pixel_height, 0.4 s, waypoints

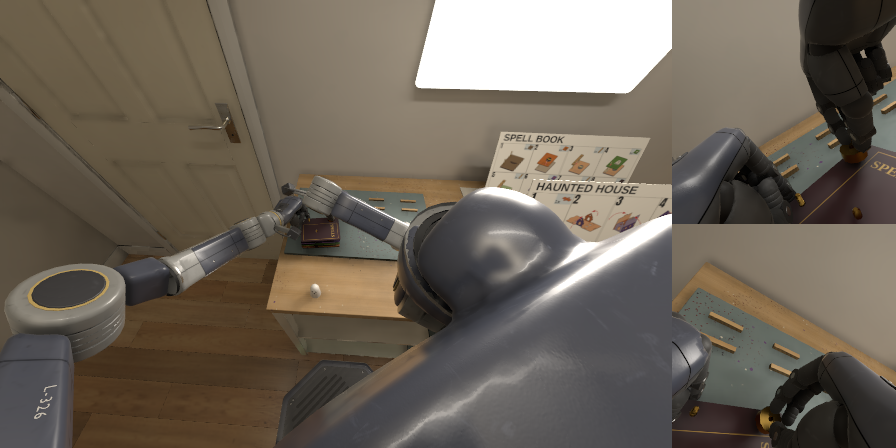R -9 550 464, -1 100 2, 32 -1 95, 4, tips 15 40 122, 23 60 125, 6 56 124, -10 43 56, -22 42 51. L -96 573 481, 36 87 33, -23 43 -87, 0, tips 21 -44 80, 18 -47 124, 6 -43 74, -10 -40 66, -22 -39 60. Base. Head -41 52. Camera 627, 0 79 62, 100 0 0

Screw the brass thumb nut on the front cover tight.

R332215079498499499505t500495502i500499500m500501500r500498506l500498505 L306216054500500500501t500500500i500499500m500500500r500500500l500500501 B500500500 E500500
